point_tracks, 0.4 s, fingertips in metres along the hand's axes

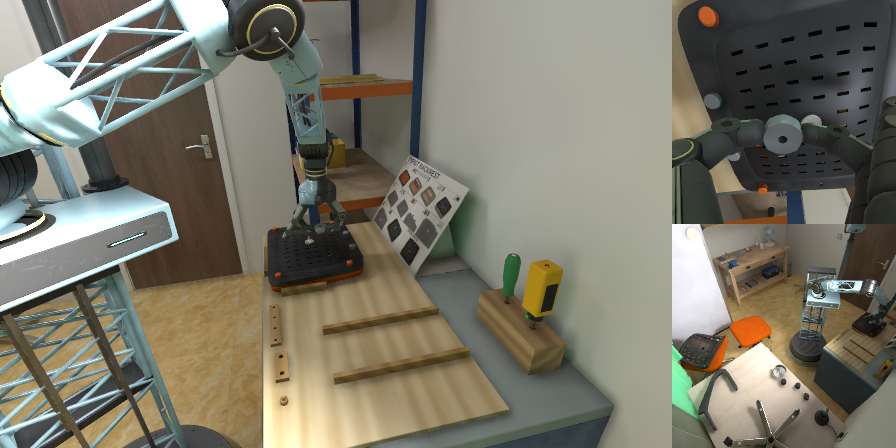R -50 22 1064, 4 90 42, -100 4 2, 31, tips 0 -30 157, 30 108 170, 0 25 160, -30 100 174. Base. Camera 588, -5 -90 -43
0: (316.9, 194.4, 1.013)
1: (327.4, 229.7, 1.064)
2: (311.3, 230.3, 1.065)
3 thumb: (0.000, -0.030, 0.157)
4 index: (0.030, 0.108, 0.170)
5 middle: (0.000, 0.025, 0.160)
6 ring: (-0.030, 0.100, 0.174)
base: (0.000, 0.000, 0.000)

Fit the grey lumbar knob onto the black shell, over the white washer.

0: (303.7, 197.1, 1.039)
1: (311.7, 231.1, 1.093)
2: (300.6, 232.4, 1.087)
3 thumb: (0.000, -0.024, 0.156)
4 index: (0.030, 0.109, 0.170)
5 middle: (0.000, 0.016, 0.156)
6 ring: (-0.030, 0.100, 0.175)
